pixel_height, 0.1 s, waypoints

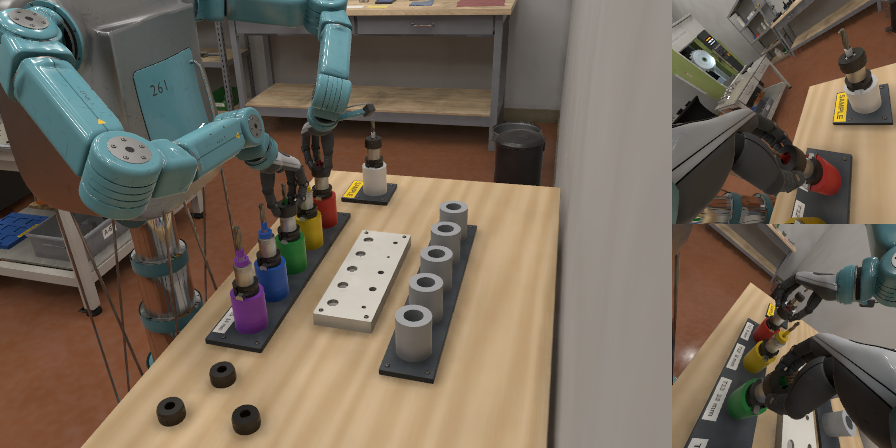R -135 546 1113, 0 100 0, 62 0 78, 33, tips 15 22 124, 24 70 125, 6 71 126. L -70 548 1303, 0 100 0, 49 0 -87, 37, tips 17 -20 124, 24 -72 125, 6 -72 125. Base. Camera 702, -3 47 88, 100 6 0

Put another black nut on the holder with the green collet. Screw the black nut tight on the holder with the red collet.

R285205155500500500485t502530490i498487497m500485494 L319166153500482500501t500500500i500499500m500500500 B500500500
